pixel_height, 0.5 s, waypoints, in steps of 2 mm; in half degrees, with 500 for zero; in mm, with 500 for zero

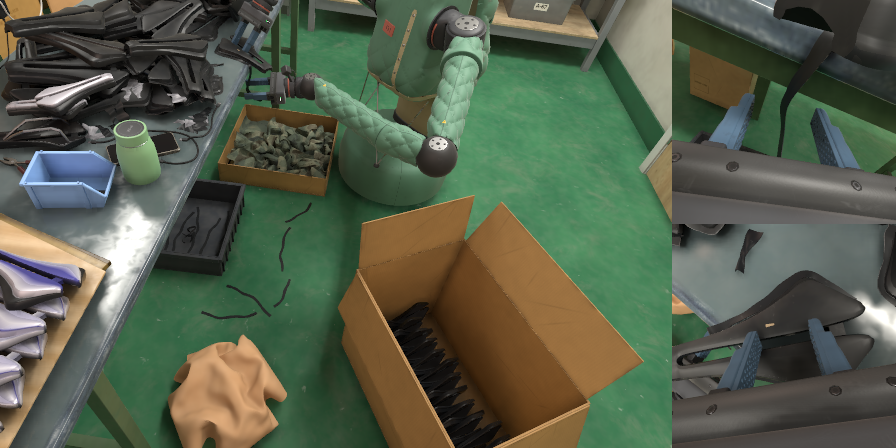R -243 740 1452, -47 78 -41, -68 -2 74, 50. L -210 846 1358, -99 11 -5, -6 -12 99, 60. Camera 1506, 7 73 68, 100 -9 0

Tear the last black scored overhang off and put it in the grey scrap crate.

R239049374500500496499 L246088330500500500460
